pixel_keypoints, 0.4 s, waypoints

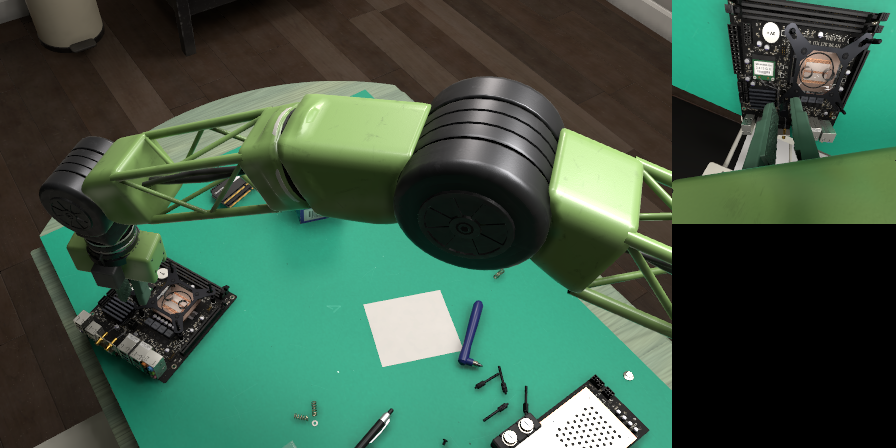R -289 108 975, -2 63 78, 98 16 -10, 18. Base. Camera 884, 2 -63 -78

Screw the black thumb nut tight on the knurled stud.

R282536500288617492313602508 B500500500
